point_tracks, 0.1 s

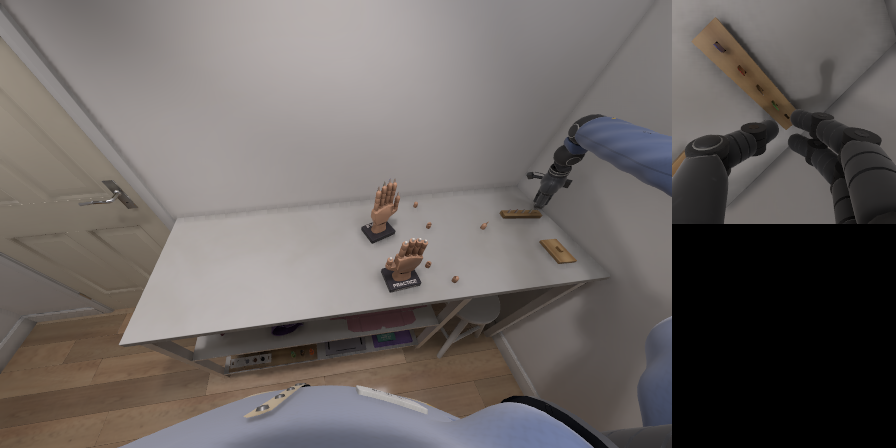R 889 -92 977, 31 56 76, 63 -72 27, 11, tips 0 -18 177, 15 16 178, -15 16 178. Base. Camera 1611, -1 -67 -75
0: (550.5, 182.7, 0.885)
1: (537.6, 204.5, 0.973)
2: (540.3, 199.5, 0.981)
3: (0.000, -0.018, 0.177)
4: (0.015, 0.016, 0.178)
5: (-0.015, 0.016, 0.178)
base: (0.000, 0.000, 0.000)

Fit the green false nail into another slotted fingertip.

0: (548.7, 184.7, 0.894)
1: (535.9, 206.1, 0.981)
2: (538.7, 201.2, 0.990)
4: (0.015, 0.017, 0.178)
5: (-0.015, 0.016, 0.179)
